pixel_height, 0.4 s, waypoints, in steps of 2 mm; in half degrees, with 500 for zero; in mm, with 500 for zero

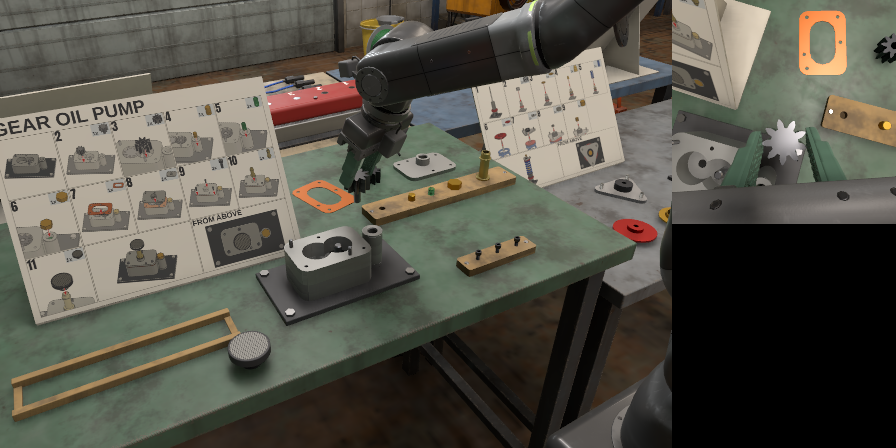R 23 423 813, -29 92 28, 69 -1 73, 41. Camera 1401, -1 54 84, 100 3 0

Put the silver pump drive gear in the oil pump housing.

R326187499500501501489
